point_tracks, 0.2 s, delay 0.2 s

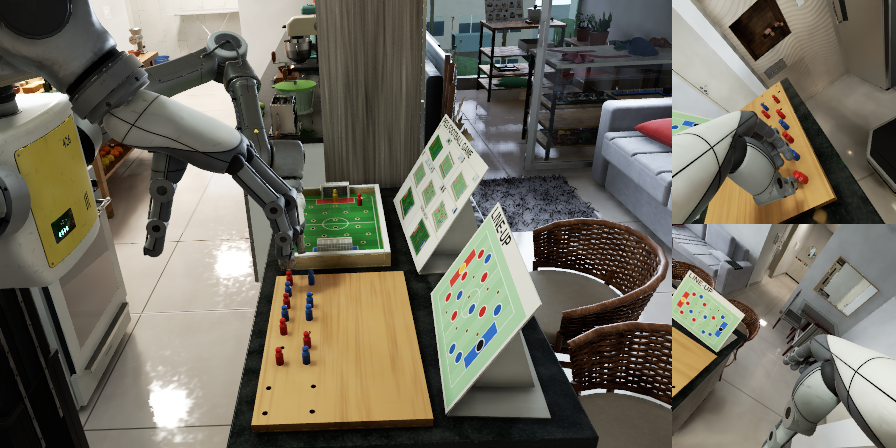R -109 13 533, 4 89 45, 100 -4 -2, 104, tips 9 -10 133, 25 112 135, 7 113 135, -11 113 131. L -109 80 1281, 5 89 45, -10 -45 89, 22, tips 15 -31 134, 26 -70 136, 7 -70 135, -11 -43 71. Base. Camera 730, -5 -89 -45
0: (199.1, 111.4, 0.479)
1: (153.4, 239.0, 0.534)
2: (284.3, 234.1, 0.532)
3: (0.009, -0.010, 0.133)
4: (0.025, 0.112, 0.135)
5: (0.007, 0.113, 0.135)
6: (-0.011, 0.113, 0.131)
10: (281.9, 210.6, 1.227)
11: (286.4, 253.8, 1.300)
12: (286.8, 263.2, 1.263)
13: (0.015, -0.031, 0.134)
14: (0.026, -0.070, 0.136)
15: (0.007, -0.070, 0.135)
16: (-0.011, -0.043, 0.071)
base: (0.000, 0.000, 0.000)

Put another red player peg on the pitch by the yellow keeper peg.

10: (283.4, 220.4, 1.237)
11: (287.9, 262.7, 1.310)
12: (288.3, 272.3, 1.272)
